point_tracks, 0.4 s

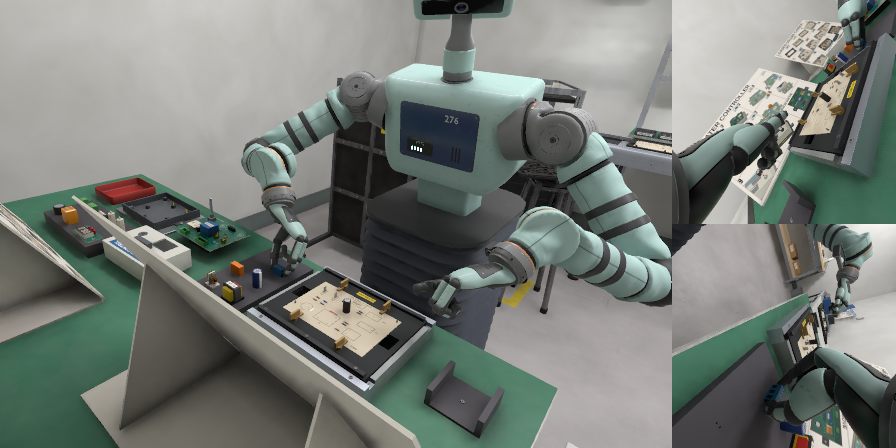R -104 81 785, -35 93 7, 76 33 -56, 11, tips 13 22 105, 13 55 106, 5 36 63. L 159 147 599, -37 92 13, 84 27 48, 0, tips 54 -81 67, 19 -43 63, 4 -43 66. Camera 448, 7 -90 -43
0: (302.0, 206.6, 0.777)
1: (274.8, 262.7, 0.794)
2: (285.9, 268.9, 0.777)
3: (0.013, 0.022, 0.105)
4: (0.013, 0.055, 0.106)
5: (0.005, 0.036, 0.063)
10: (479.4, 249.3, 0.583)
11: (449.9, 325.8, 0.604)
12: (440.1, 323.7, 0.594)
13: (0.054, -0.081, 0.067)
14: (0.019, -0.043, 0.063)
15: (0.004, -0.043, 0.066)

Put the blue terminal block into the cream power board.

0: (302.9, 200.9, 0.770)
1: (277.3, 258.8, 0.783)
2: (284.7, 262.8, 0.772)
3: (0.014, 0.027, 0.104)
4: (0.014, 0.049, 0.104)
5: (0.005, 0.036, 0.060)
10: (479.4, 249.3, 0.584)
11: (449.9, 325.7, 0.604)
12: (440.1, 323.7, 0.595)
15: (0.004, -0.044, 0.066)
